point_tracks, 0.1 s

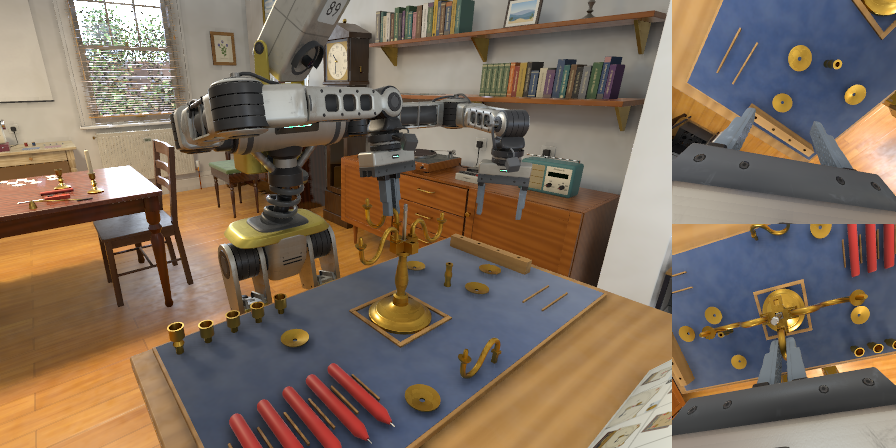R 114 -31 793, 11 97 21, -80 21 -56, 9. L 398 -30 941, 1 94 35, -89 -15 43, 77. Base. Camera 1316, -1 -94 -35
0: (385.3, 149.1, 0.768)
1: (395.3, 206.8, 0.801)
2: (385.2, 209.4, 0.785)
10: (504.8, 161.8, 0.899)
11: (476.9, 207.9, 0.962)
12: (519.7, 213.3, 0.920)
base: (0.000, 0.000, 0.000)

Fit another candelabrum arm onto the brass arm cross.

0: (385.2, 151.6, 0.770)
1: (393.6, 209.5, 0.800)
2: (386.6, 211.3, 0.789)
10: (505.0, 161.8, 0.899)
11: (477.0, 207.9, 0.962)
12: (519.8, 213.4, 0.920)
